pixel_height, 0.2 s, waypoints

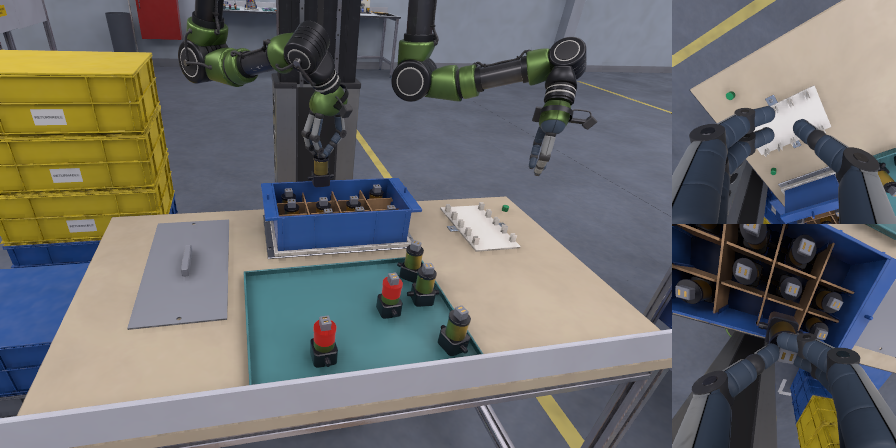R -11 367 938, -8 100 -4, -81 -8 -58, 4, tips 0 -12 144, 12 2 145, -12 15 146. L 494 371 917, 0 100 0, -35 0 -94, 17, tips 0 18 146, 12 -17 147, -12 -16 146. Base. Camera 561, 3 52 86, 100 -5 0

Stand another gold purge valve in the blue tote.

R321157176501505501496t500512494i500497498m500482492 L538165190500500500499t500500500i500500500m500500500 B500500500
